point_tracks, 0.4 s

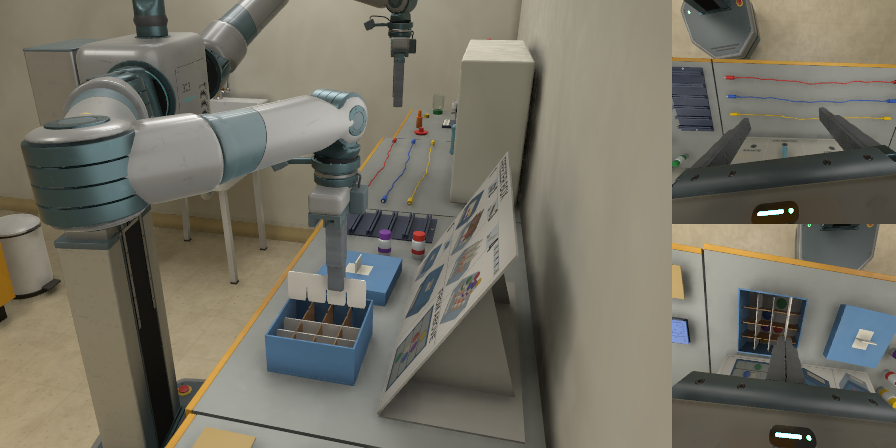R 1 89 853, 1 92 40, 26 -39 89, 0. L 174 -358 1548, 0 92 40, 8 -40 91, 128. Base. Camera 539, -1 -92 -40
0: (335.2, 209.0, 0.805)
1: (334.0, 283.2, 0.844)
2: (337.4, 277.0, 0.862)
10: (398.1, 52.7, 1.499)
11: (395.9, 91.9, 1.615)
12: (396.9, 101.9, 1.480)
base: (0.000, 0.000, 0.000)

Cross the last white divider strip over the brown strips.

0: (336.2, 215.8, 0.809)
1: (334.9, 289.3, 0.849)
2: (338.2, 283.0, 0.867)
10: (398.2, 52.7, 1.499)
11: (395.9, 92.0, 1.615)
12: (396.9, 101.9, 1.480)
